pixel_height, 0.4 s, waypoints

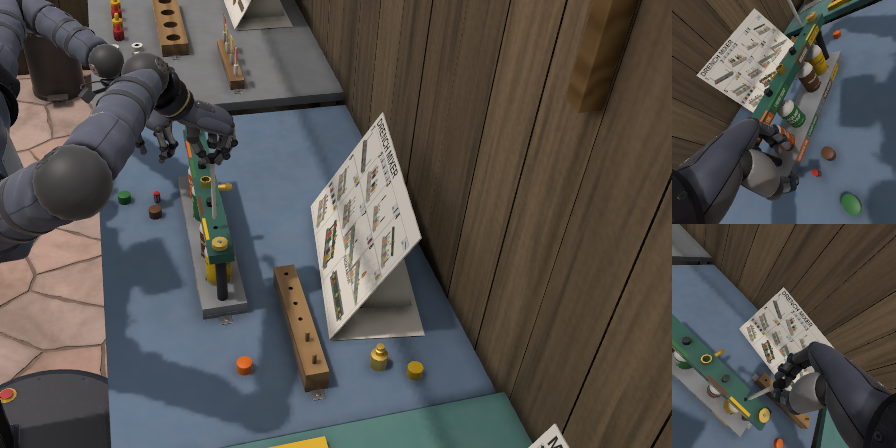R -184 793 1121, 0 100 0, 89 0 46, 8, tips 15 35 125, 24 60 126, 6 56 126, -10 43 56, -22 42 51. L -361 987 1401, -1 100 0, -93 -1 38, 37, tips 15 -21 125, 24 -73 126, 6 -73 125, -10 -41 65, -21 -39 59. Base. Camera 1129, 3 64 77, 100 -5 0

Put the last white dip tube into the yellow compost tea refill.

R211161323500500500492t501513496i499493498m499495497r500500500l501499500 L155183051500500500501t500500500i500500500m500501500r500501501l500500500 B500500500
